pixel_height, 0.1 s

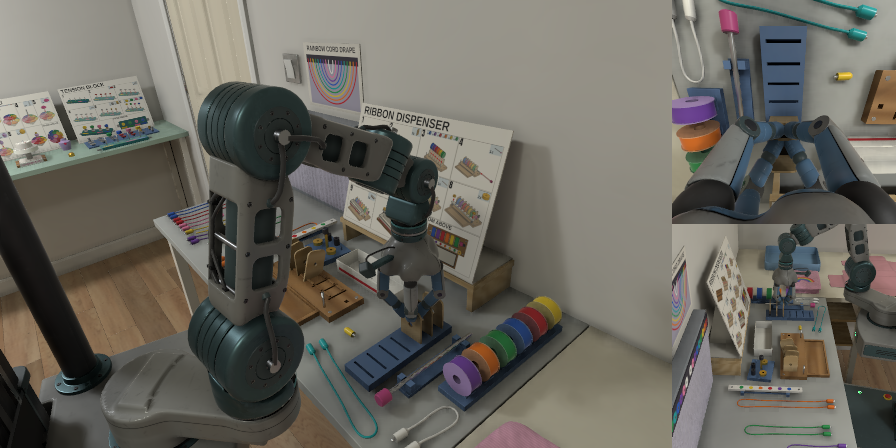R 88 523 639, 0 100 1, 13 -1 99, 7, tips 0 -12 157, 12 0 157, 0 14 157, -14 0 157. Base. Camera 605, -4 46 89, 100 9 0

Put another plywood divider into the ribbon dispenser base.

R410303094500500500493t500507497i490500494m500490495r512500494 B500500500
